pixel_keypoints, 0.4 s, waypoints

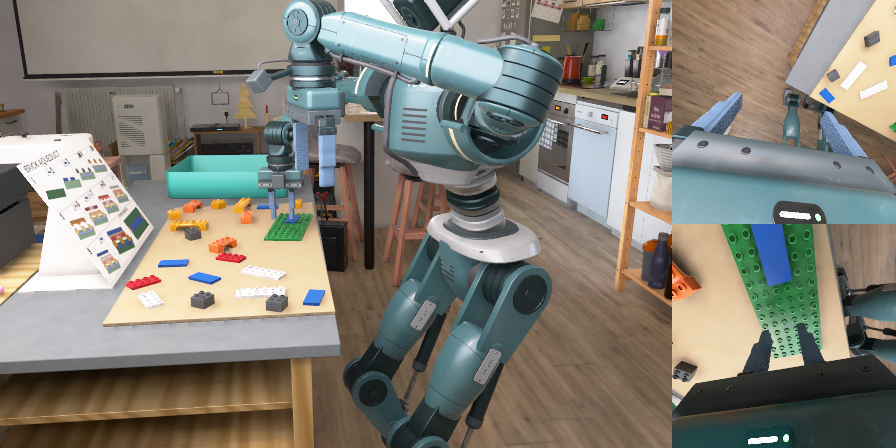R -138 -26 1585, 2 96 28, 99 1 -10, 36. L -33 -81 910, 1 96 29, -34 -27 90, 110. Base. Camera 487, -2 -96 -29

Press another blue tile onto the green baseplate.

R442428390432503393458504391 L475295500 B500500500
